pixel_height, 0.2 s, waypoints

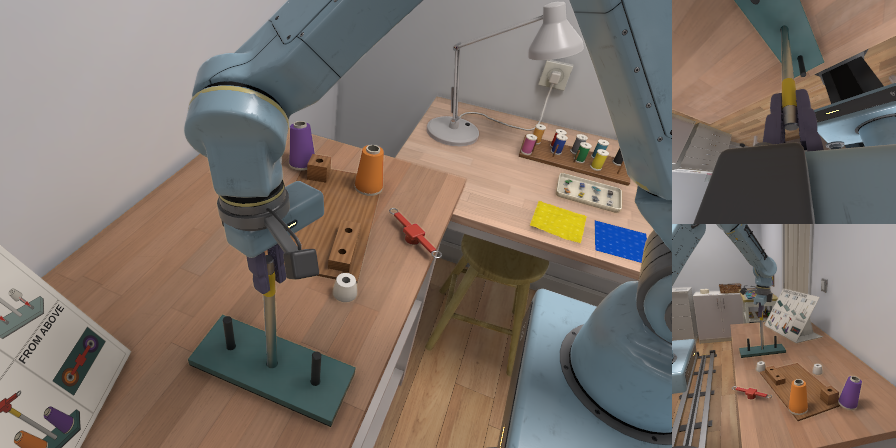R -55 401 368, 8 99 -9, 70 0 72, 12. Camera 587, 4 65 76, 100 -6 0

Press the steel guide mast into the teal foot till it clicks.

R266287170501499499488
